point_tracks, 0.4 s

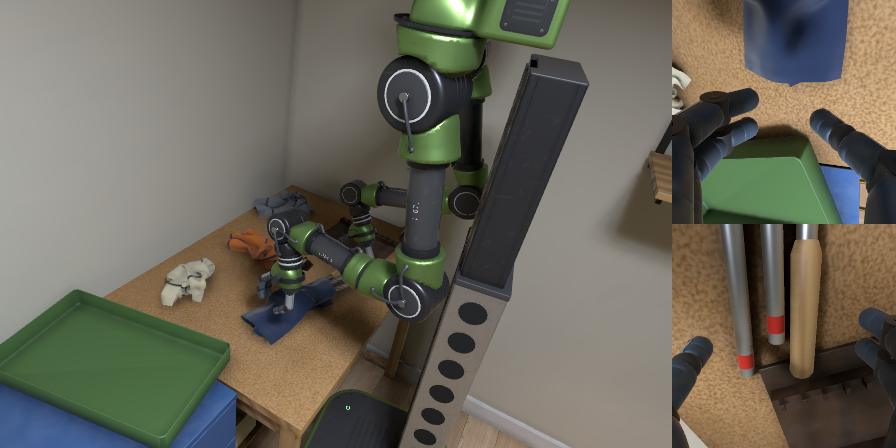R 57 119 1472, -22 80 57, -71 -53 46, 103, tips 0 -61 146, 12 59 147, -12 59 147. L -167 200 1166, -43 65 63, 58 73 -35, 36, tips 0 27 145, 12 -26 146, -12 -26 147. Base. Camera 939, 13 -84 -52
0: (361.7, 230.5, 1.404)
1: (366.4, 270.0, 1.444)
2: (339.0, 248.8, 1.501)
3: (0.000, -0.061, 0.146)
4: (0.012, 0.059, 0.147)
5: (-0.012, 0.059, 0.147)
10: (287.4, 273.2, 1.090)
11: (276.4, 308.5, 1.156)
12: (264.9, 291.5, 1.176)
13: (0.000, 0.027, 0.145)
14: (0.012, -0.026, 0.146)
15: (-0.012, -0.026, 0.147)
base: (0.000, 0.000, 0.000)

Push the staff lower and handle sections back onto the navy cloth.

0: (359.7, 240.1, 1.440)
1: (366.7, 279.2, 1.470)
2: (340.9, 259.5, 1.539)
4: (0.012, 0.060, 0.147)
5: (-0.012, 0.060, 0.147)
10: (287.3, 273.2, 1.090)
11: (276.4, 308.5, 1.156)
12: (264.8, 291.5, 1.176)
15: (-0.012, -0.026, 0.146)
